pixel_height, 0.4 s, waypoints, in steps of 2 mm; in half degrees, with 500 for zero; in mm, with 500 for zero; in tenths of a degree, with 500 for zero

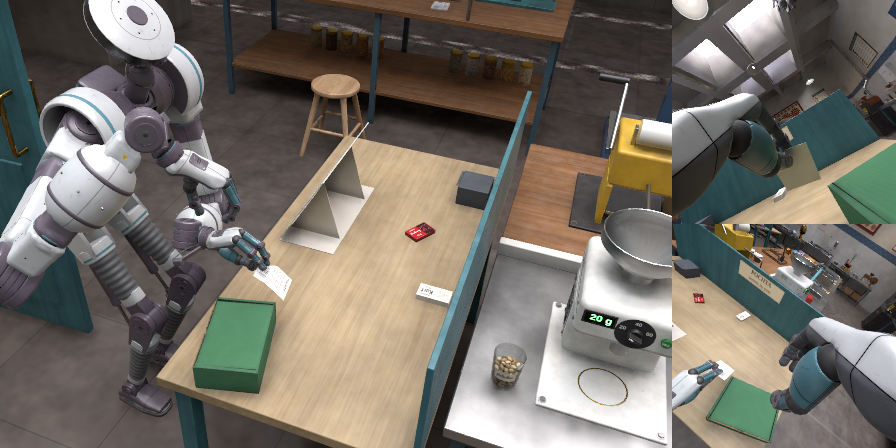R -252 890 1235, 1 100 9, 99 0 -13, 45, tips 22 25 154, 30 91 155, 6 91 155. L -169 1184 1392, 80 50 -34, -46 87 19, 0, tips 22 -48 153, 30 -66 154, 6 -63 154. Base. Camera 2135, 2 60 80, 100 -3 0

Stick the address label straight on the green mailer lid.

R213209622500500500499t499500500m500500500 L260264475500500500500t500496499i500502499m500502499 B499437503
